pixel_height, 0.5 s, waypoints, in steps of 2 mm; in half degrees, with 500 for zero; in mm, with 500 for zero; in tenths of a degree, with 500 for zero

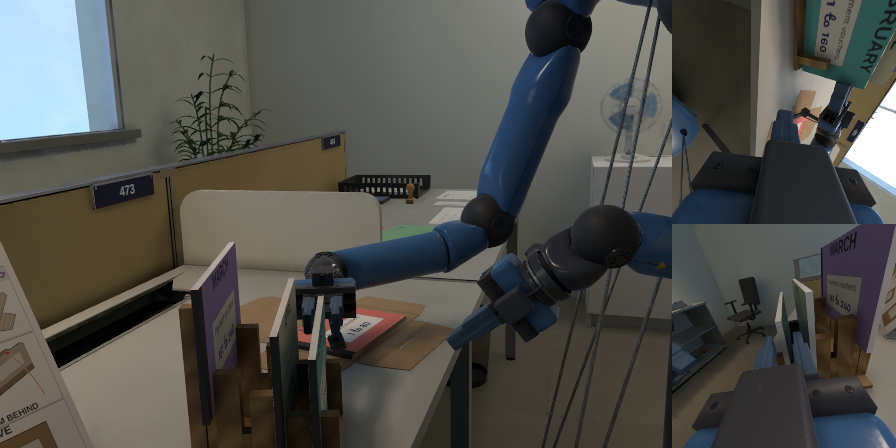R -31 300 820, -1 0 -100, -100 0 1, 26. L 150 319 792, -71 64 28, -59 -77 25, 0. Base. Camera 1176, -1 20 98, 100 4 0

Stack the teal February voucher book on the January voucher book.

R321323438500500500500 L458336428499501500500 B500500500
